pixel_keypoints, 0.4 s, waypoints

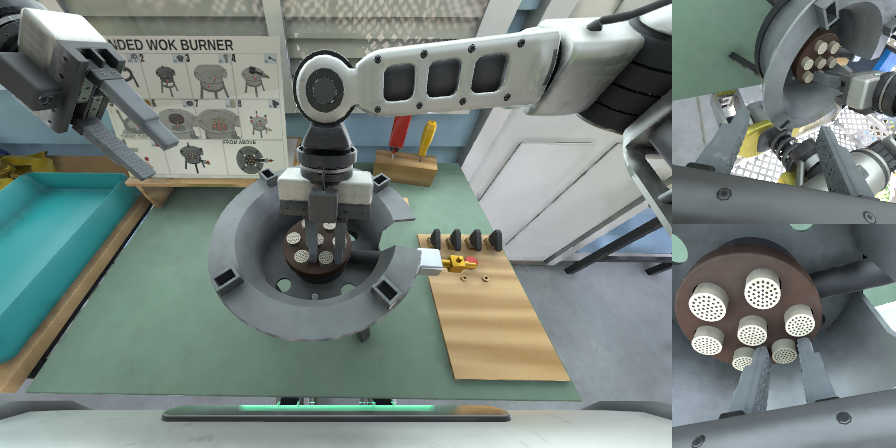R -15 43 335, -3 86 51, 100 6 -5, 26. L -225 -84 273, 59 71 38, 78 -39 -49, 62. Base. Head 0 52. Camera 497, 0 -62 -79

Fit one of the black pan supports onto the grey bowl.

R507381381484517402521521400 L209249499 B500500500 E501499
